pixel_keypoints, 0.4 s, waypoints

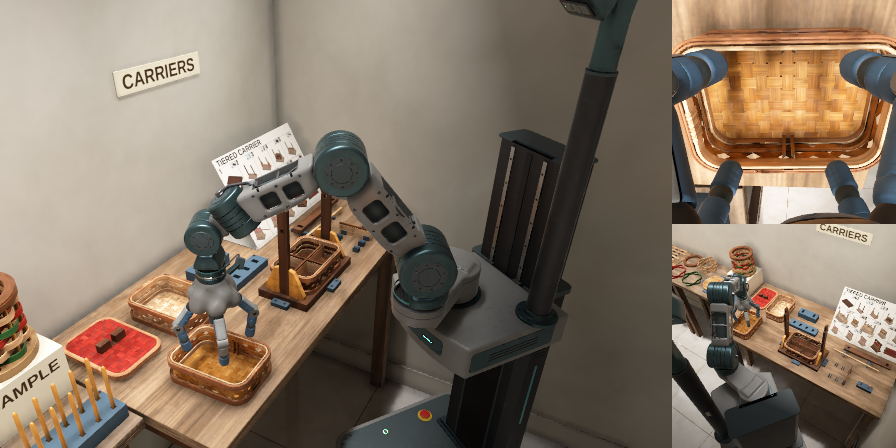R -250 242 1097, -2 87 49, 34 47 -81, 112, tips 0 -65 157, 65 0 157, 0 65 157, -65 0 157. Base. Camera 1646, 2 -87 -49

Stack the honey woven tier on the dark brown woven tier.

R376605491377646490387704494t500500500i500500500m500500500r500500500 B500500500
